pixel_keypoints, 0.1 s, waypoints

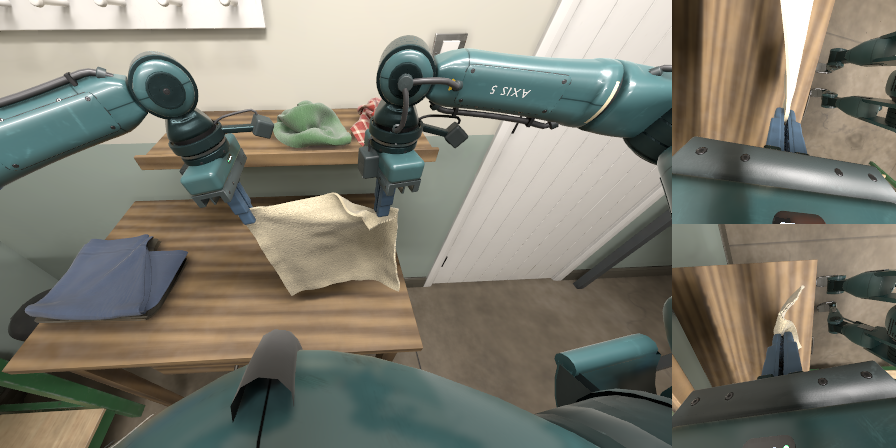R 80 -29 435, 1 70 72, 23 70 -68, 3. L -151 -16 429, 21 67 71, 5 72 -70, 3. Base. Head -12 46. Camera 1403, 0 -70 -72

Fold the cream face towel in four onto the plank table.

R555381503543471498547480507 L373388493410487498411477490 B500500500 E497501
